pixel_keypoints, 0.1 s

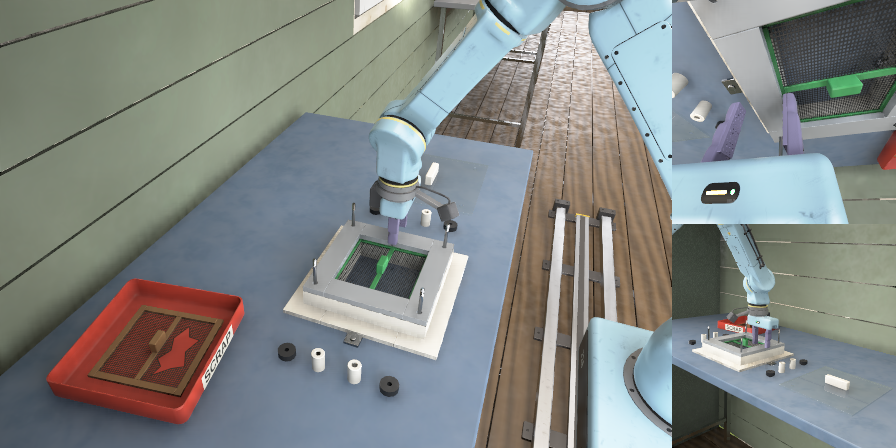R 101 20 870, 0 82 58, -38 54 -75, 46. Base. Camera 585, 0 -81 -58

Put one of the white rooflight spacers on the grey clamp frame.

R562400476 B500500500
